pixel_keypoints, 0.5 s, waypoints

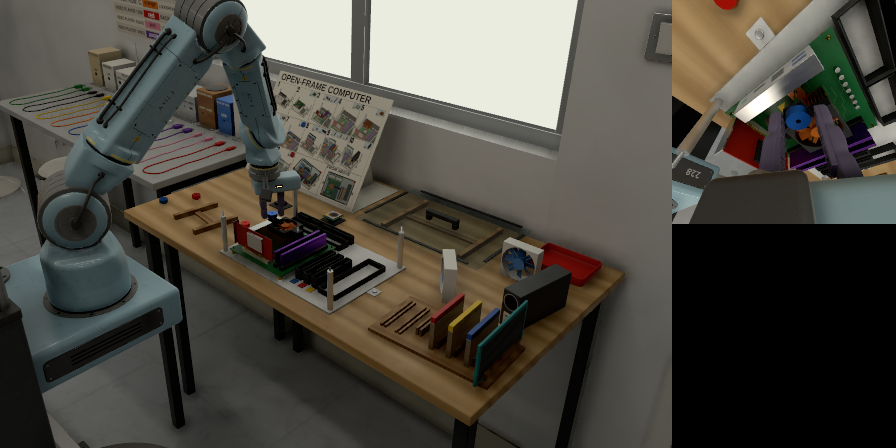R -157 -27 1473, 0 89 47, 94 -16 30, 28. Base. Camera 742, 0 -89 -46

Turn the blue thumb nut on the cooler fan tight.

R431410497428489488438477505 B500500500
